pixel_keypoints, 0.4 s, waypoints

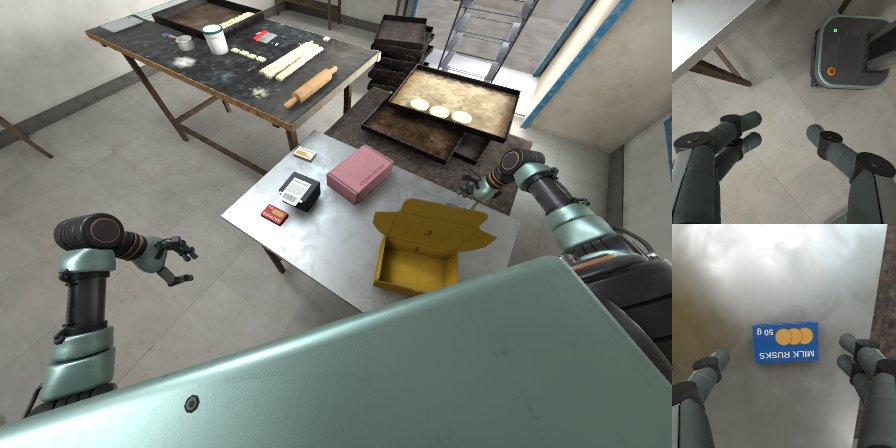R 443 -66 801, -20 41 89, 45 -77 46, 109, tips 0 -64 146, 12 62 147, -12 62 147. L -415 120 630, 22 44 87, 27 83 -49, 44, tips 0 31 146, 12 -30 147, -12 -30 147. Base. Camera 736, 0 -51 -86

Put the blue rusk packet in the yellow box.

R638459571610503564617465560t500500500i500500500m500500500 L312541502352580498353545505t500500500i500500500m500500500 B500500500
